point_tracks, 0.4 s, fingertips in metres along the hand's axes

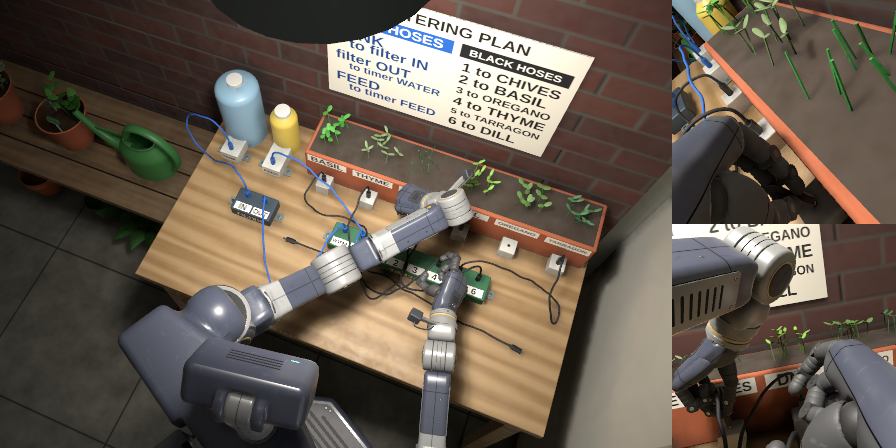R 230 96 1464, -31 -50 81, 71 -69 -15, 26, tips 17 19 106, 16 75 107, 6 43 75, -10 40 66, -22 39 60. L 203 -44 1602, 9 33 94, 80 54 -26, 0, tips 14 -40 124, 24 -52 126, 6 -49 124, -10 -41 60, -22 -41 54. Base. Camera 2372, -2 -42 -91
0: (454.9, 293.0, 1.367)
1: (424.5, 269.8, 1.468)
2: (438.6, 256.8, 1.461)
3 thumb: (0.017, 0.019, 0.106)
4 index: (0.016, 0.075, 0.107)
5 middle: (0.006, 0.043, 0.075)
6 ring: (-0.010, 0.040, 0.066)
7 little: (-0.022, 0.039, 0.060)
10: (414.5, 188.9, 1.489)
11: (416.2, 208.4, 1.600)
12: (409.8, 204.2, 1.605)
13 thumb: (0.014, -0.040, 0.124)
14 index: (0.024, -0.052, 0.126)
15 middle: (0.006, -0.049, 0.124)
16 ring: (-0.010, -0.041, 0.060)
17 little: (-0.022, -0.041, 0.054)
base: (0.000, 0.000, 0.000)

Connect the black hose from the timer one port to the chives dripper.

0: (455.0, 292.9, 1.367)
1: (424.5, 269.7, 1.468)
2: (438.6, 256.7, 1.461)
3 thumb: (0.016, 0.018, 0.107)
7 little: (-0.021, 0.039, 0.060)
10: (416.2, 188.4, 1.494)
11: (417.9, 208.0, 1.604)
12: (411.3, 203.8, 1.610)
13 thumb: (0.016, -0.045, 0.123)
14 index: (0.023, -0.049, 0.124)
